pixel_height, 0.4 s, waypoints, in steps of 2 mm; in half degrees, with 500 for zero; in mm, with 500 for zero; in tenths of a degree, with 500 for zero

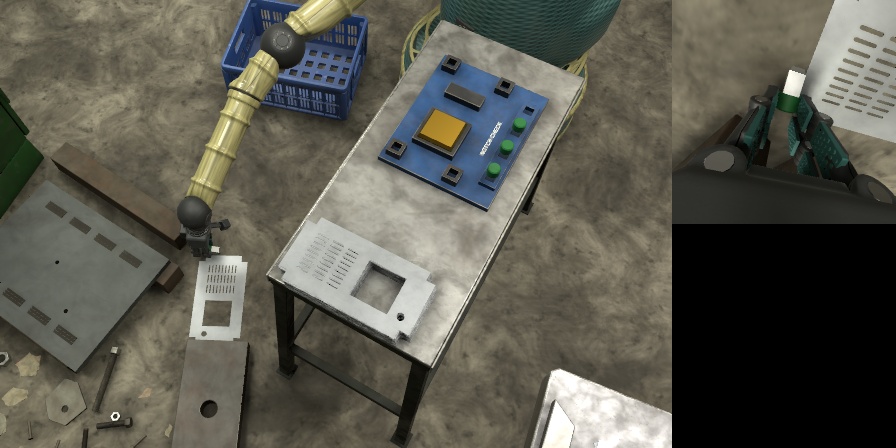R -418 1690 781, -12 99 3, -4 3 -100, 23. Base. Camera 1721, -2 89 45, 100 2 0

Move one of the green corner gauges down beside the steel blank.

R202250014500500500477 B500500500
